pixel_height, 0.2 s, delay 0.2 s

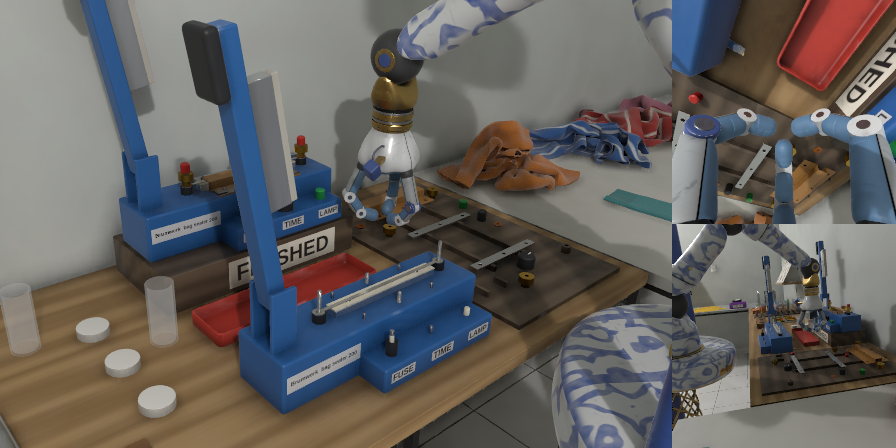R 87 444 951, -2 100 3, -65 -3 76, 18, tips 0 -17 133, 15 8 132, -15 8 133. Base. Camera 528, 1 43 90, 100 -3 0

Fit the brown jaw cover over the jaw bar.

R383194074503500505501t500500500i500500500m500500500 B500500500
